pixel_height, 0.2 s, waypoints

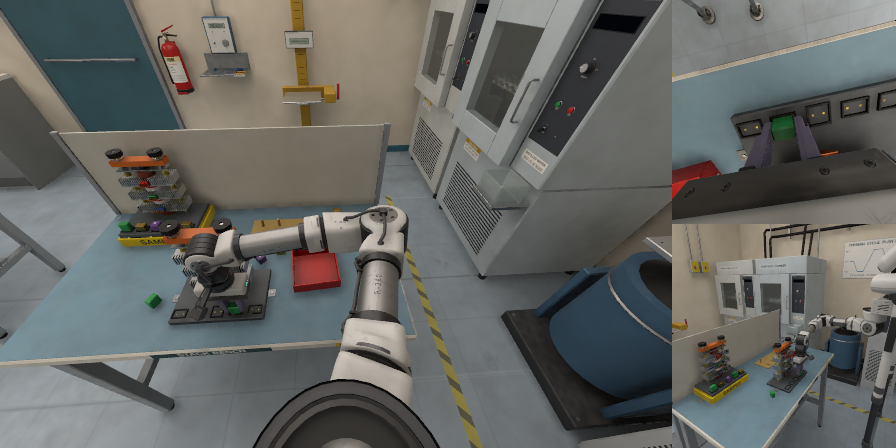R -271 610 323, -2 100 1, -100 -2 -7, 29. Base. Camera 650, 0 69 73, 100 0 0

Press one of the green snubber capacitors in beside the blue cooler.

R236308023500502499489 B500500500
